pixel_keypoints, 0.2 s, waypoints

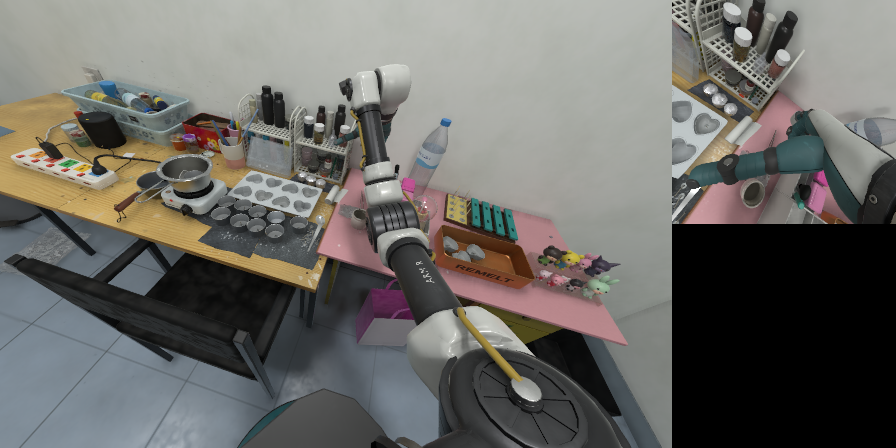R 82 -206 687, -22 80 55, 18 -52 83, 96, tips 95 -23 82, 20 42 63, 3 136 116, -12 103 122, -21 37 55. Base. Head -38 36. Camera 543, 13 -69 -72

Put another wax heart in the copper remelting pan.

R551330489534400499539387486t500501501i500500500m504504497r499496501l500500500 B500500500
